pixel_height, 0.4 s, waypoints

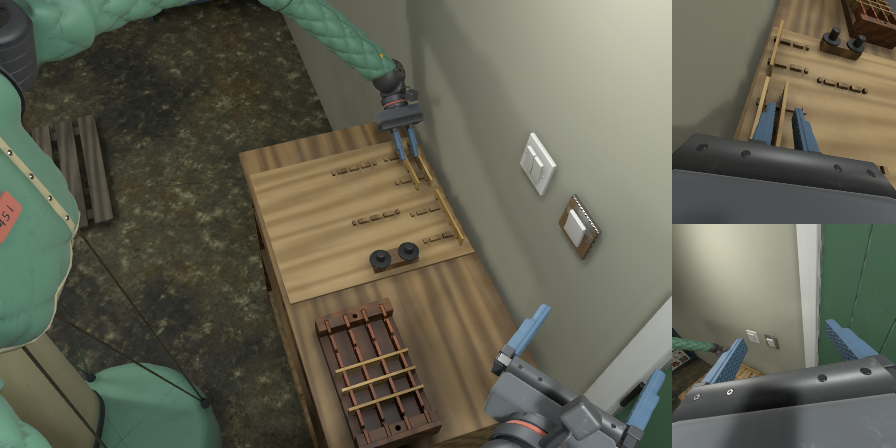R 262 593 267, 63 12 76, 77 -7 -63, 110. L 189 1221 1089, 25 57 -78, -95 0 -31, 24. Camera 1285, 0 81 58, 100 0 0

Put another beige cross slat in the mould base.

R594348692500500500500 L406159042500499500500
